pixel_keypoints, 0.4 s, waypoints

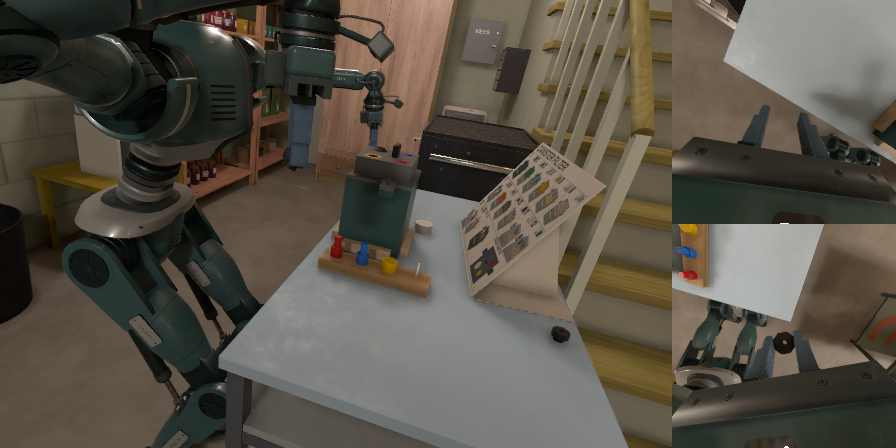R -48 -90 494, -13 91 39, 21 41 -89, 27. L 127 -269 1344, 2 90 44, 0 44 -90, 40. Base. Camera 433, 13 -91 -39

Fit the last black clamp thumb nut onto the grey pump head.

R470237500459386492463398508 L537327500537385500535378500 B500500353
